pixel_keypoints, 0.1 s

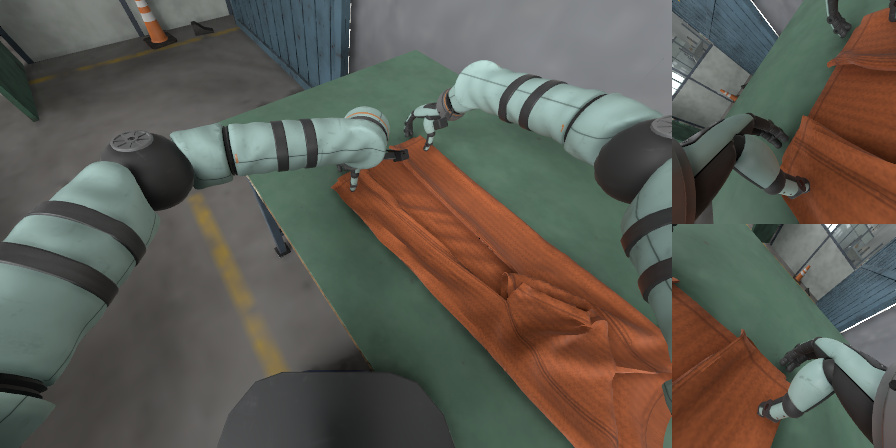R 211 -219 664, 2 57 82, -50 -71 50, 55, tips 12 6 105, 18 73 105, 4 73 105. L 28 -110 596, 1 57 82, 29 78 -55, 55, tips 12 -6 104, 18 -73 105, 3 -73 105. Base. Head 0 45. Camera 469, 0 -53 -85

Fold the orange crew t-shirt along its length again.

R593304498590386495569360501t500500500i500500500m500500500 L512362500516446497505411503t500500500i500501500m500501500 B500500500 E500500
